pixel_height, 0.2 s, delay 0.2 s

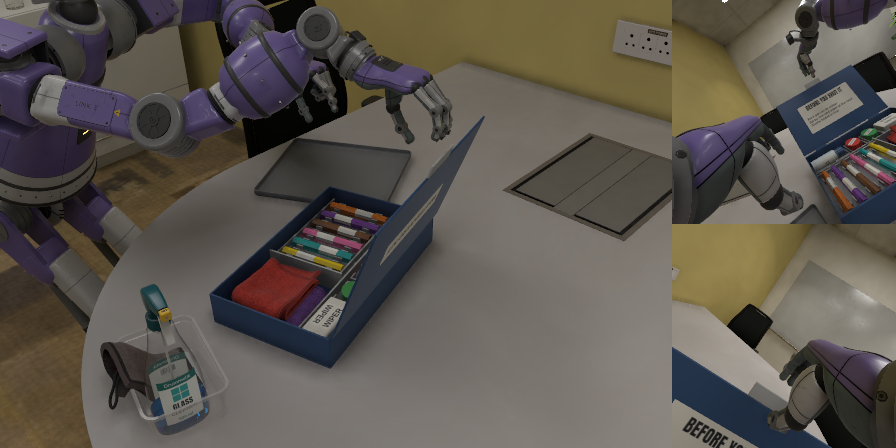R 118 486 966, 34 92 -21, 78 -40 -47, 47, tips 15 15 124, 21 78 126, 4 77 125, -12 77 122. L -60 621 1350, 34 86 -38, -72 50 48, 42, tips 15 -8 124, 15 -86 126, 6 -44 75, -10 -40 66. Base. Camera 847, -2 56 83, 100 4 0

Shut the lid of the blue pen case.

R442144343502500504489t500505500i500494500m500494500r500495500 L320110226500500500499t500499500i500500500m500500500r500500500 B500500500
